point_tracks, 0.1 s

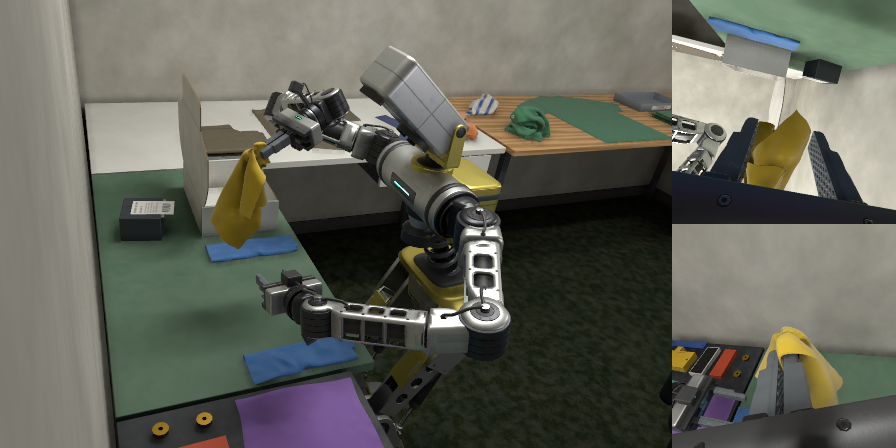R -154 -155 1212, -71 57 -40, -68 -44 59, 3. L -132 113 1190, -48 -27 84, -88 14 -45, 49. Base. Camera 895, 11 -86 -50
0: (304.2, 122.7, 1.261)
1: (266.3, 152.6, 1.206)
2: (259.8, 148.7, 1.219)
10: (296.3, 298.4, 1.089)
11: (257.0, 279.7, 1.174)
12: (287.3, 273.6, 1.205)
base: (0.000, 0.000, 0.000)

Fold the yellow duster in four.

0: (305.0, 122.8, 1.259)
1: (266.4, 152.4, 1.205)
2: (260.0, 148.5, 1.219)
10: (294.1, 299.0, 1.092)
11: (254.1, 277.6, 1.173)
12: (285.2, 271.3, 1.206)
